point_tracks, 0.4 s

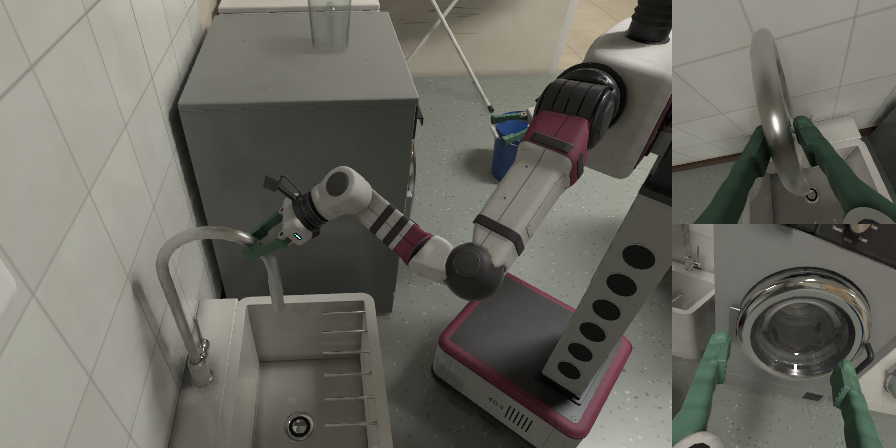R 491 -282 1418, -96 22 18, -2 -71 71, 100. L -153 38 872, -81 46 36, -6 -68 73, 22. Camera 1385, -1 -74 -67
0: (540.5, 118.5, 1.397)
1: (504.5, 140.5, 1.376)
2: (493.7, 117.7, 1.461)
10: (303.5, 213.7, 0.829)
11: (252.8, 235.8, 0.888)
12: (251.3, 252.0, 0.857)

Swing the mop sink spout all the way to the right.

0: (540.1, 118.5, 1.397)
1: (504.2, 140.5, 1.376)
2: (493.3, 117.8, 1.461)
10: (292.1, 187.4, 0.887)
11: (243.3, 205.9, 0.944)
12: (245.3, 223.5, 0.923)
